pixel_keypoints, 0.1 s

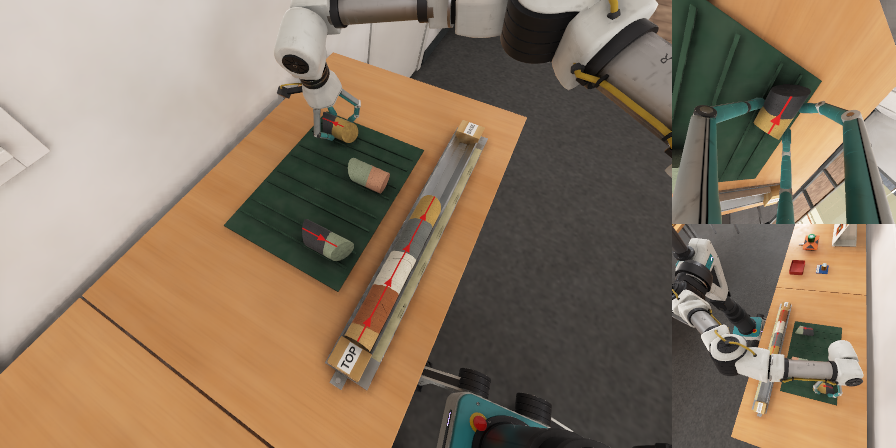R 6 -264 798, 23 13 96, 46 -89 2, 52, tips 0 -39 200, 23 18 200, -23 18 200. Base. Camera 584, -1 -51 -86

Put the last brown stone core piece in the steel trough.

R490295462497351467508321467t500526495i503487499m497487499 B500500500
